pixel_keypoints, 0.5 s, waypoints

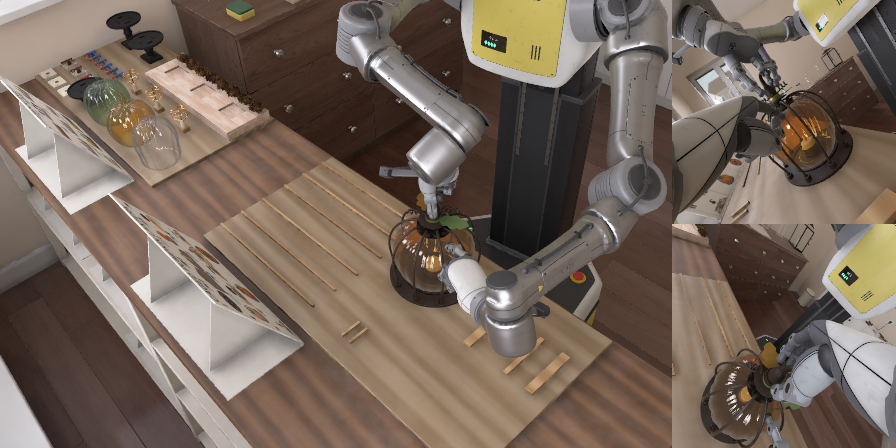R 196 -41 1324, 11 72 69, 24 -69 68, 36, tips 14 25 134, 26 76 135, 7 77 136, -11 43 71. L 238 114 1318, -14 22 97, 37 92 -15, 0, tips 27 -85 102, 31 -118 131, 5 -44 71, -11 -41 63. Base. Camera 1903, -10 -72 -69

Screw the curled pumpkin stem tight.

R596399501594480504598458498t501506500i500496501m500494500r500500499 L638572504619594503615580504t500500501i498516504m500500499r500500501 B500500500
